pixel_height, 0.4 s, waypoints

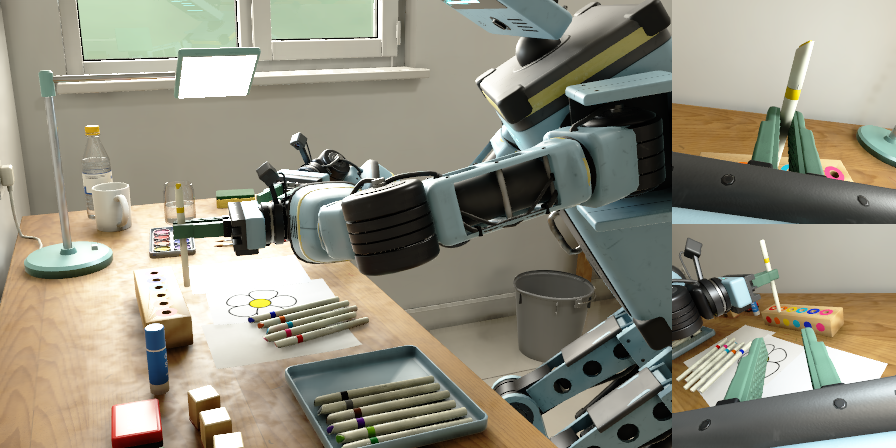R -121 333 1247, -49 6 -87, -87 1 49, 34. L -235 311 1000, -98 1 -20, -20 2 98, 10. Base. Camera 461, 0 29 96, 100 1 0

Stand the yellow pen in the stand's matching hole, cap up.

L155234144500500500490 B500500500
